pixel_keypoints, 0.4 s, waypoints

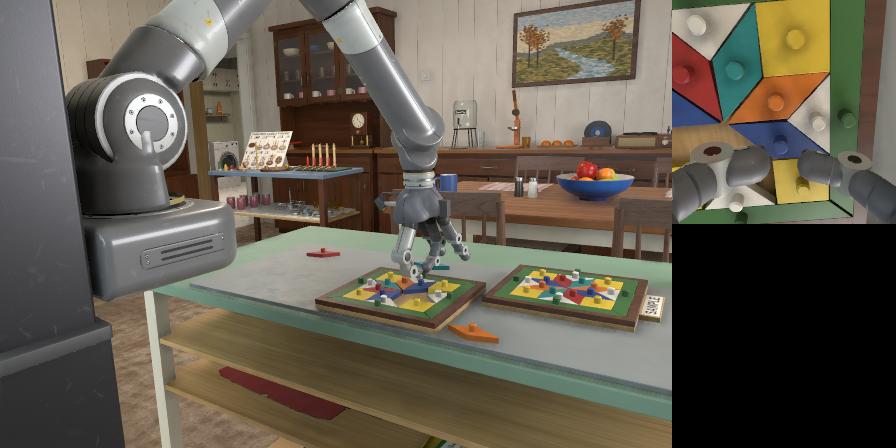R 172 98 1029, 6 98 20, 67 -19 72, 18, tips 0 -22 158, 30 125 157, 0 19 160, -30 123 158. Base. Camera 357, -4 -98 -19

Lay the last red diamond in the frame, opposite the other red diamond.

R536460615533540620545536605t500500500i500501500m500501500r500503497 B500500500
